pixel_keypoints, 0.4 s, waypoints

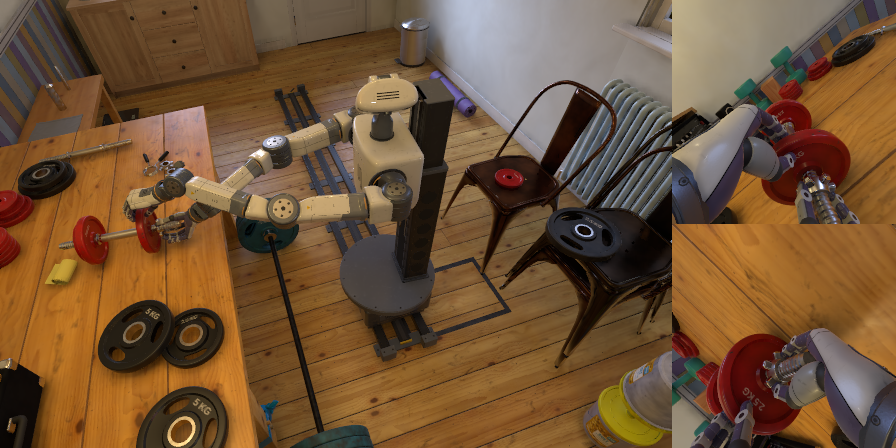R -591 9 1319, -97 20 -10, 0 46 89, 40, tips 13 26 124, 22 76 125, 3 86 126, -12 78 122, -27 87 110. L -632 -35 1267, -36 62 70, 93 21 30, 19, tips 16 -33 123, 20 -68 126, 4 -66 126, -13 -65 122, -28 -61 109. Base. Camera 1806, -6 -67 -74

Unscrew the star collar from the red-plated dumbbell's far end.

R362492500324497505329507495t502511497i500496499m500495499l500500500 L307445501310484499302482502t501470486i500524492m501512495r501506498l500500500
